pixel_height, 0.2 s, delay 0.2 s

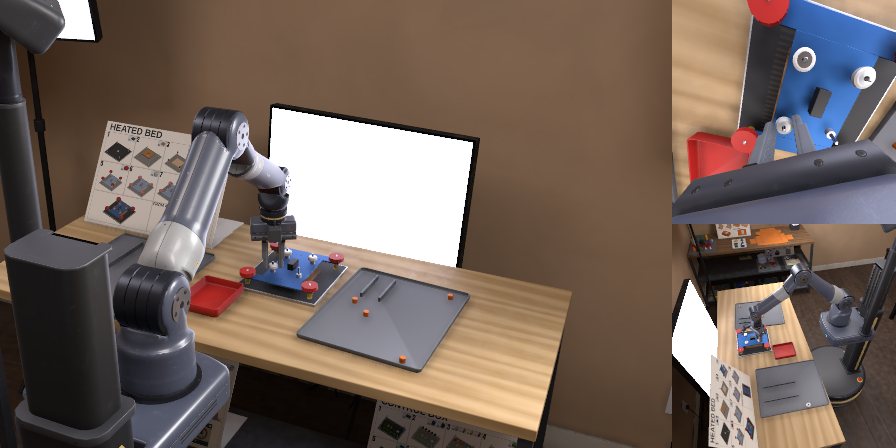R -127 919 1762, 0 100 0, 99 0 16, 26. Base. Camera 976, 1 42 91, 100 -3 0

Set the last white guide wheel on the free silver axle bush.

R272260062500500500508 B500500500
